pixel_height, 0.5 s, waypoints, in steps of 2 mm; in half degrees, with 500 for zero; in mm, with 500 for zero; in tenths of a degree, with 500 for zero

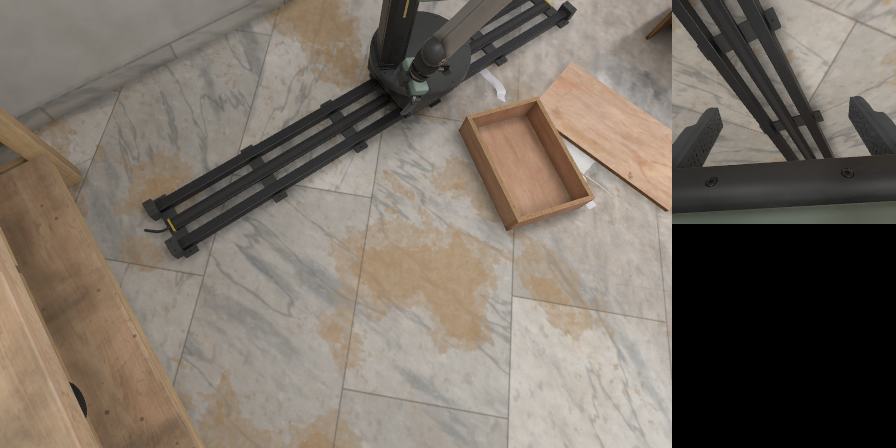R 234 1108 819, -28 96 7, 24 14 -96, 110. Base. Camera 1586, 2 95 32, 100 -3 0

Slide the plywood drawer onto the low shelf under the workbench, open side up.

R439117239515384529500
